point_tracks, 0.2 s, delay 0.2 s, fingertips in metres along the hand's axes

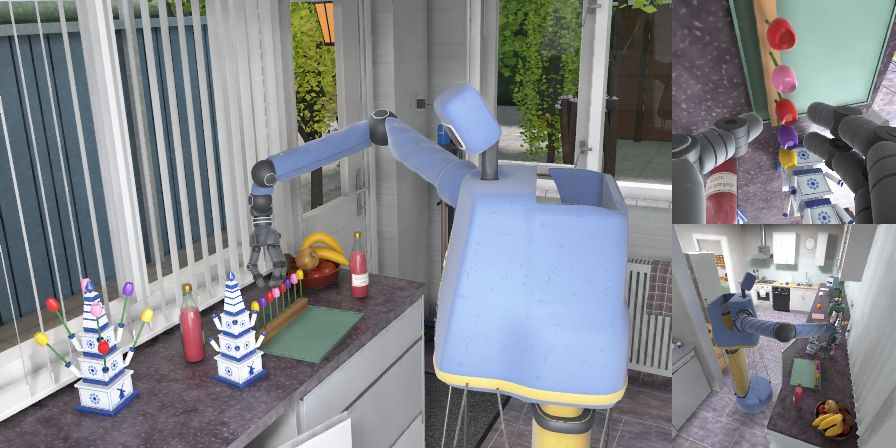R -221 184 2250, 9 99 -4, 81 -10 -58, 39, tips 0 -31 177, 15 30 178, -15 30 178. Base. Camera 1950, -5 -96 -29
0: (263.5, 242.8, 2.255)
1: (260.0, 280.2, 2.267)
2: (273.7, 279.2, 2.233)
3 thumb: (0.000, -0.031, 0.177)
4 index: (0.015, 0.030, 0.178)
5 middle: (-0.015, 0.030, 0.178)
base: (0.000, 0.000, 0.000)

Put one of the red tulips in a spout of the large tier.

0: (264.1, 253.2, 2.253)
1: (261.3, 290.5, 2.263)
2: (273.7, 289.7, 2.232)
3 thumb: (0.000, -0.026, 0.177)
4 index: (0.015, 0.025, 0.178)
5 middle: (-0.015, 0.025, 0.178)
